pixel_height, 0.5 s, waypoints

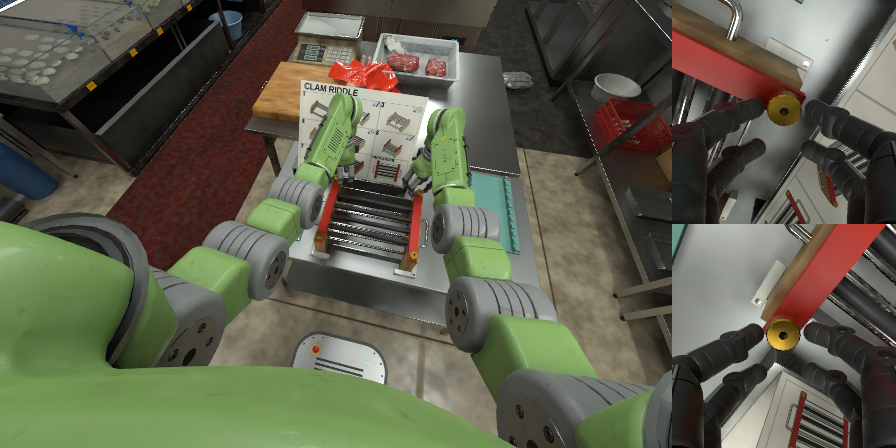R 277 667 526, 0 100 0, -92 0 -39, 30, tips 18 -23 147, 18 23 146, -18 23 147, -18 -23 147. L 22 666 581, 0 100 0, -20 0 98, 30, tips 18 23 146, 18 -23 147, -18 -23 147, -18 23 146. Base. Head 13 60. Camera 789, 0 87 50, 100 0 0

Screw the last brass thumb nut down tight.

R414191122500374500499t500500500i500500500m500500500r500500500 L338171122500375500500t500500500i500500500m500500499r500500500 B500500500 E499499
